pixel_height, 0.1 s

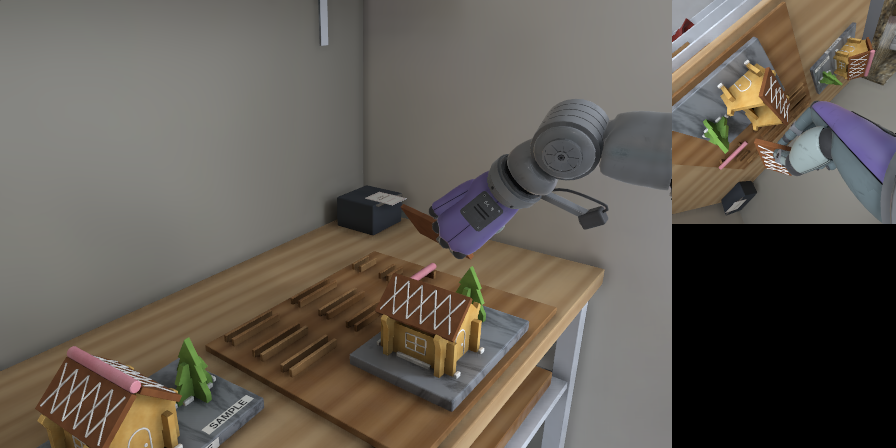R 163 301 706, 0 47 88, -78 56 -29, 0, tips 15 41 122, 16 59 122, 7 33 70, -8 29 64, -17 31 57. Base. Camera 506, -1 37 93, 100 2 0

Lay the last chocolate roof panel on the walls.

R472244197506484493501t502516493i502487496m500500500r500500499l500500501 B500500500
